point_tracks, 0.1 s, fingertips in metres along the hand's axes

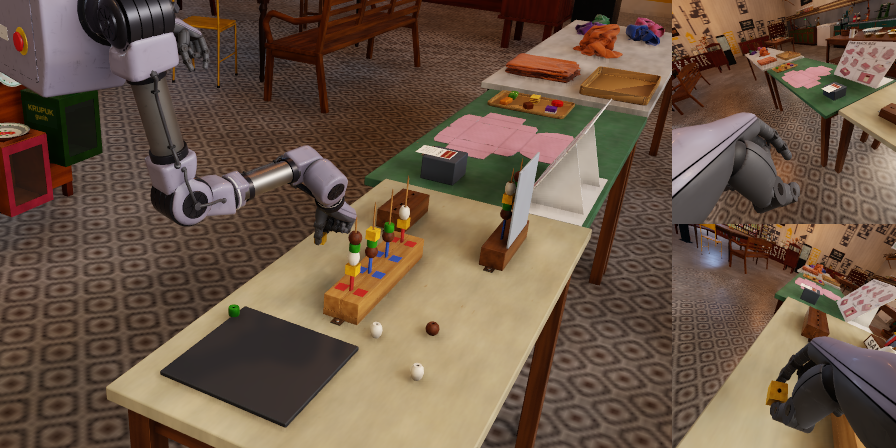R -31 30 1782, -27 82 51, 53 -31 79, 9, tips 14 29 124, 22 63 126, 5 44 68, -11 40 60, -27 38 55. L -382 -436 2087, 22 96 18, -56 27 -78, 18, tips 15 -24 124, 22 -69 126, 5 -44 74, -11 -40 66, -27 -38 59. Base. Camera 857, 6 -90 -43
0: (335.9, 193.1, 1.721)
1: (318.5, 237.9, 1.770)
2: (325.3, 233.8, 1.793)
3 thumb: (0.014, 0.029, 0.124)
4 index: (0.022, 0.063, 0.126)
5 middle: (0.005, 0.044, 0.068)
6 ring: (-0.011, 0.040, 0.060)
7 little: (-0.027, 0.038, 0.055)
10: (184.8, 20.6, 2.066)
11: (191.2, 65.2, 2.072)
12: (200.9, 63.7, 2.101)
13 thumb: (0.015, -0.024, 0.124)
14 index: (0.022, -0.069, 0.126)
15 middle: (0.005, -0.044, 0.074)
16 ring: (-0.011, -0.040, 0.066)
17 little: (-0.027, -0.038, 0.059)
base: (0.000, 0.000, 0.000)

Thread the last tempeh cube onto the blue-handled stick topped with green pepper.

0: (347.5, 173.6, 1.695)
1: (330.4, 218.9, 1.748)
2: (335.1, 216.3, 1.764)
3 thumb: (0.016, 0.037, 0.122)
4 index: (0.021, 0.056, 0.123)
5 middle: (0.005, 0.044, 0.066)
6 ring: (-0.011, 0.041, 0.058)
7 little: (-0.027, 0.038, 0.053)
10: (185.0, 20.6, 2.066)
11: (191.4, 65.2, 2.072)
12: (201.1, 63.7, 2.101)
13 thumb: (0.015, -0.023, 0.124)
